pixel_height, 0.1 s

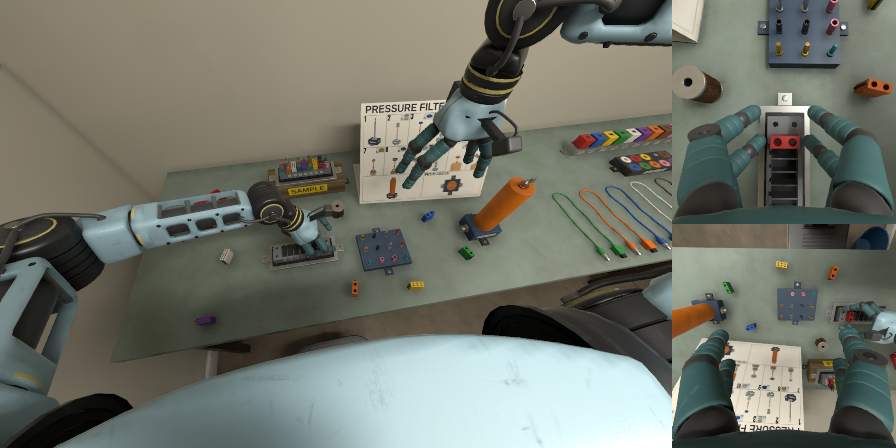R 185 288 291, 0 100 0, -98 0 -19, 112, tips 19 -66 131, 19 66 131, -19 66 131, -19 -66 131. L -32 552 288, 48 88 8, 17 0 -99, 48, tips 19 32 131, 19 -32 131, -19 -29 131, -19 30 131. Base. Head -11 58. Camera 617, 0 85 52, 100 0 0

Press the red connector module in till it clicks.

R439168329500500500500 L323239066t500500500i500500500m500496501r500501500 B500500500
